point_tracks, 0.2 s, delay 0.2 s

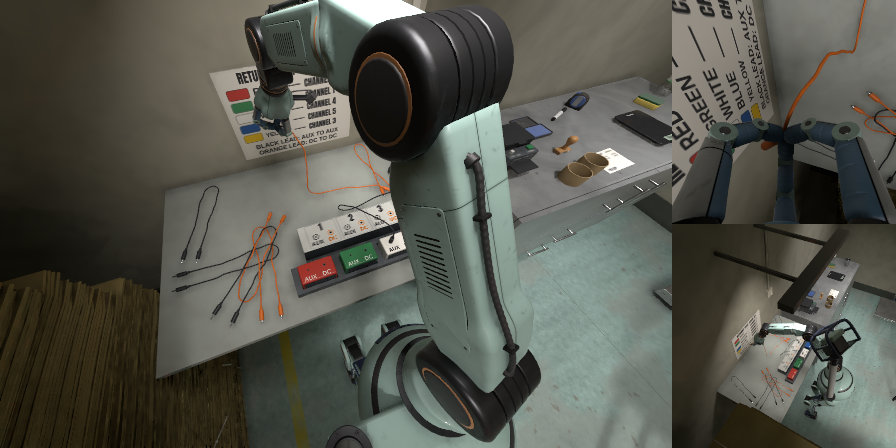R -173 -276 640, -24 20 95, -29 92 -27, 0, tips 0 -8 133, 8 5 131, -5 5 133. Base. Camera 1503, 0 -53 -85
0: (273.5, 95.2, 0.526)
1: (275.7, 123.6, 0.643)
2: (273.2, 129.3, 0.638)
3: (0.000, -0.008, 0.133)
4: (0.008, 0.005, 0.131)
5: (-0.005, 0.005, 0.133)
base: (0.000, 0.000, 0.000)

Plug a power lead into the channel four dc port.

0: (264.6, 56.0, 0.445)
1: (268.4, 88.8, 0.562)
2: (265.9, 95.9, 0.560)
3: (0.000, 0.003, 0.125)
4: (-0.001, -0.001, 0.123)
5: (0.007, -0.005, 0.121)
